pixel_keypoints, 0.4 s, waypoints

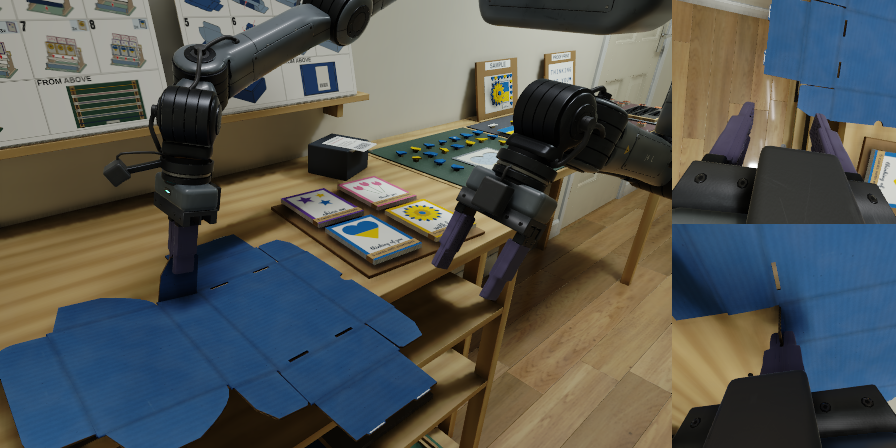R -221 55 694, -15 94 31, 65 33 -68, 2. L 159 60 591, -42 89 19, -61 -43 66, 64. Base. Camera 423, 3 -90 -44

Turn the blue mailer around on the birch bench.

R352437505340549517355569490 L678440501 B500500500
